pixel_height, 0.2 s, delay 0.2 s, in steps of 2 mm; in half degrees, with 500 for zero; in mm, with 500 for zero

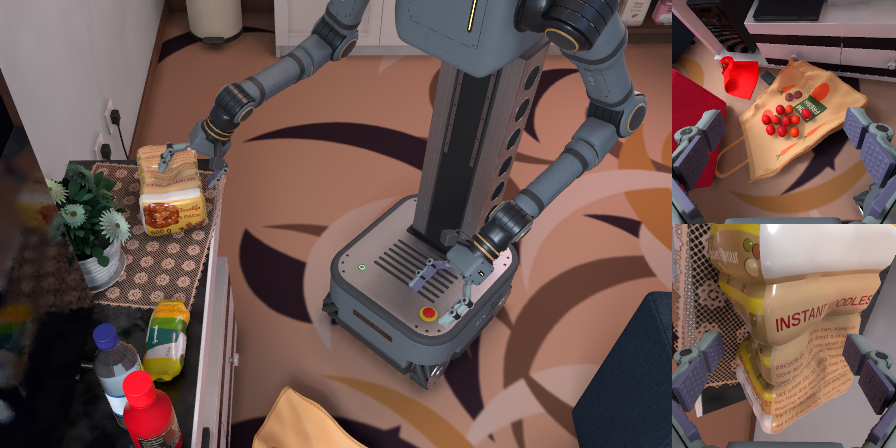R -305 1028 1076, -54 83 -12, -81 -56 -19, 106. L 211 1039 743, -66 61 -44, -36 26 90, 106. Camera 1682, 3 74 68, 100 -3 0

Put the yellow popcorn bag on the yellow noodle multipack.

R187151370497499499500 L425305322500500500500
